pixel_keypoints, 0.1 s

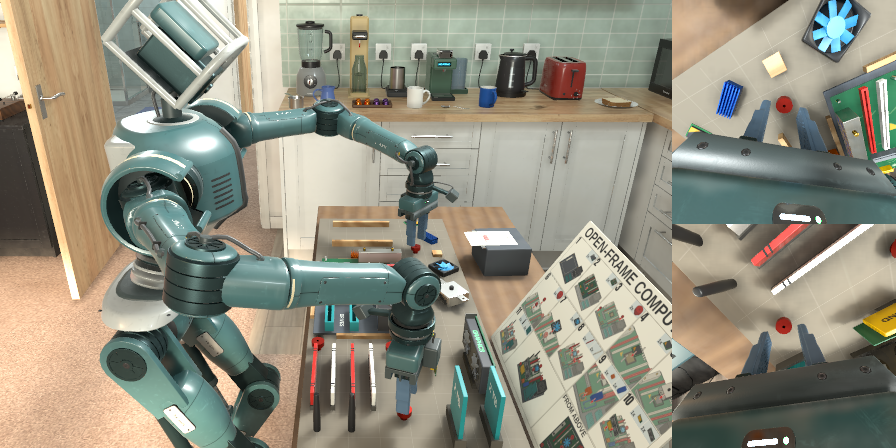R 113 274 878, 1 90 43, 36 -40 84, 38. L 205 35 1403, 1 91 42, -65 32 -68, 38. Base. Camera 683, 0 -91 -42

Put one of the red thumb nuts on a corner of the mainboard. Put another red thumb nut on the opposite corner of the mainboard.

L581456500572527501585515501
